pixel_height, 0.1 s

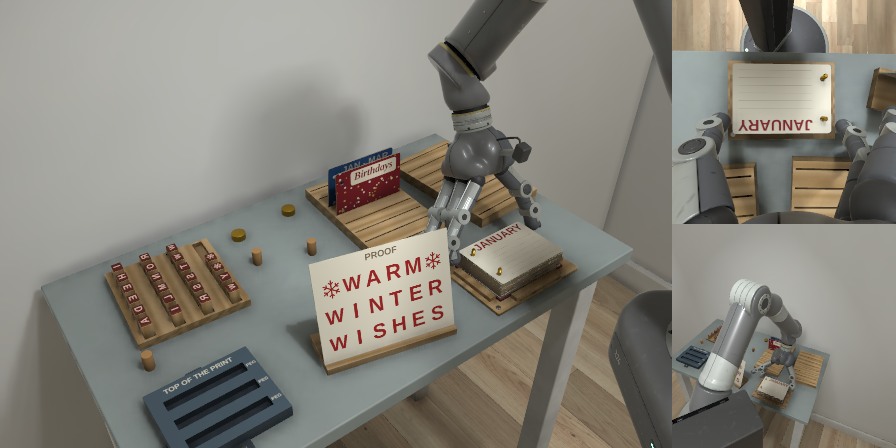R 240 645 825, 21 91 -37, -85 -2 -53, 147, tips 0 -86 176, 30 124 158, 0 84 178, -30 121 160. Base. Camera 692, -1 60 80, 100 2 0

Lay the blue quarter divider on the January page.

R492233049500500500499t500501500i500500500m500500500r500504496 B500500500
